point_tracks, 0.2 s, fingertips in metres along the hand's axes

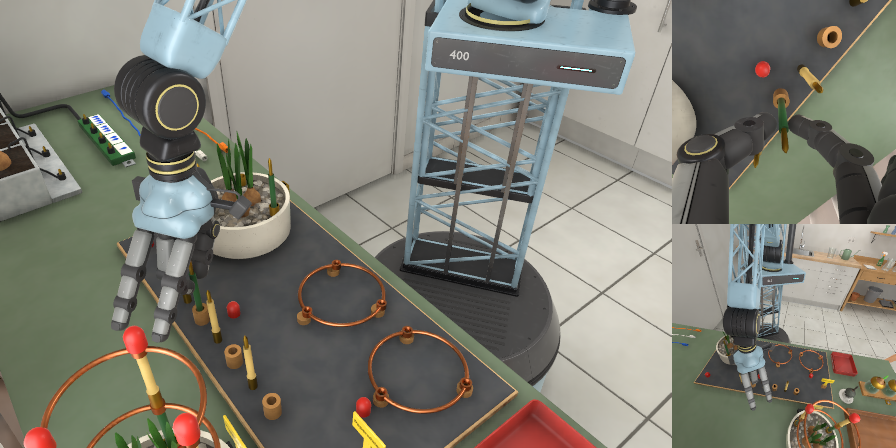R -212 74 832, -1 81 58, -32 55 -77, 11, tips 0 -20 175, 30 125 157, 0 15 178, -30 125 157. Camera 684, -1 -78 -62
0: (178.9, 205.7, 0.762)
1: (196.4, 267.0, 0.844)
2: (185.3, 280.1, 0.820)
3 thumb: (0.000, -0.020, 0.175)
4 index: (0.030, 0.125, 0.157)
5 middle: (0.000, 0.015, 0.178)
6 ring: (-0.030, 0.125, 0.157)

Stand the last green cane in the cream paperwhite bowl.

0: (178.9, 205.7, 0.762)
1: (195.0, 268.5, 0.841)
2: (186.7, 278.4, 0.823)
3 thumb: (0.000, -0.016, 0.176)
5 middle: (0.000, 0.010, 0.178)
6 ring: (-0.030, 0.125, 0.156)
